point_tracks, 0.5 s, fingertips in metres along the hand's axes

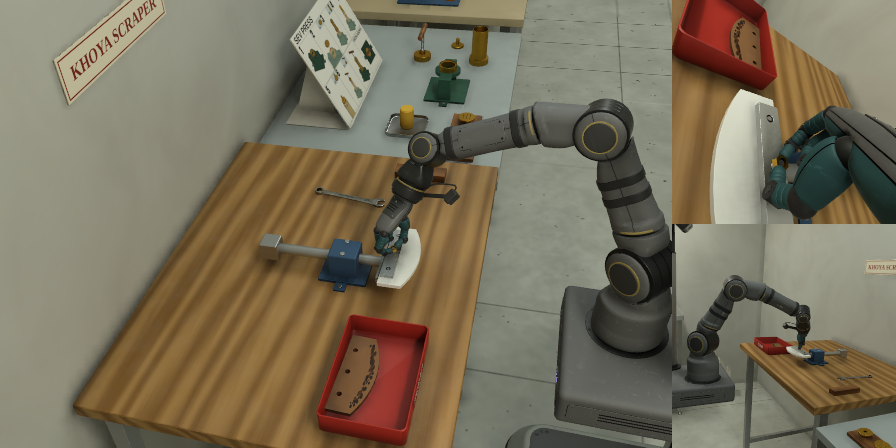R 110 55 1422, 7 77 63, -81 42 -42, 3, tips 14 27 90, 15 48 91, 5 37 55. Base. Camera 1023, -6 -77 -63
0: (389.5, 202.8, 1.346)
1: (395.2, 248.1, 1.427)
2: (386.3, 253.1, 1.417)
3 thumb: (0.014, 0.027, 0.090)
4 index: (0.015, 0.048, 0.091)
5 middle: (0.005, 0.037, 0.055)
base: (0.000, 0.000, 0.000)

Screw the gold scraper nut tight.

0: (390.6, 201.9, 1.348)
1: (396.7, 250.7, 1.421)
2: (387.0, 248.8, 1.427)
3 thumb: (0.015, 0.033, 0.088)
4 index: (0.016, 0.042, 0.088)
5 middle: (0.005, 0.038, 0.053)
